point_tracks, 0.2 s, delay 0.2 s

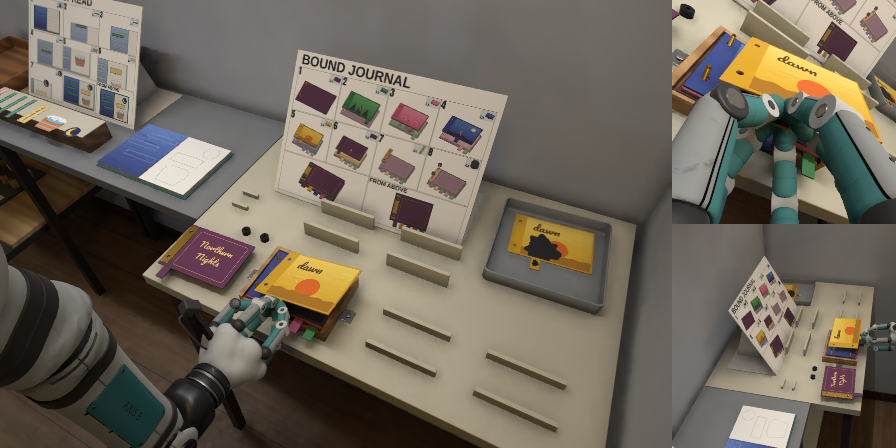R -101 133 756, 45 -52 73, 82 56 -11, 3, tips 0 -11 144, 5 -2 145, 6 8 144, -4 7 144, -10 -3 145. Base. Camera 703, -3 -69 -72
0: (225.8, 361.1, 0.668)
1: (266.0, 302.0, 0.757)
2: (277.7, 310.3, 0.755)
3: (0.000, -0.011, 0.144)
4: (0.005, -0.002, 0.145)
5: (0.006, 0.008, 0.144)
6: (-0.004, 0.007, 0.144)
7: (-0.010, -0.003, 0.145)
base: (0.000, 0.000, 0.000)

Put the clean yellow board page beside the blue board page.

0: (226.1, 360.3, 0.669)
1: (263.4, 299.5, 0.758)
2: (278.3, 310.4, 0.757)
3: (0.000, 0.006, 0.133)
4: (-0.020, 0.006, 0.123)
5: (-0.010, -0.013, 0.124)
6: (0.009, -0.013, 0.125)
7: (0.018, 0.005, 0.124)
